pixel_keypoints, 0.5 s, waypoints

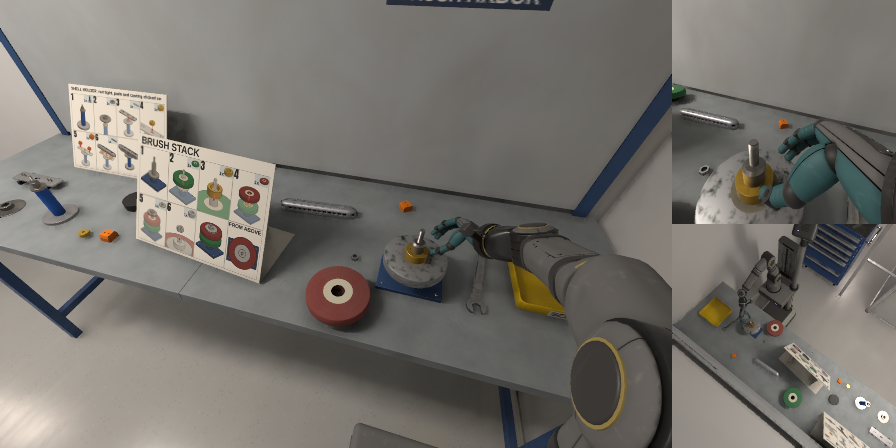R 222 40 661, -60 43 68, 31 -65 69, 44, tips 12 11 104, 18 68 105, 3 68 105. Base. Head 16 43. Camera 624, 0 -73 -68

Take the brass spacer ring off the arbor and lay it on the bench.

R624504553578560537583519559t500488500i500512500m500514500 B500500500 E499500
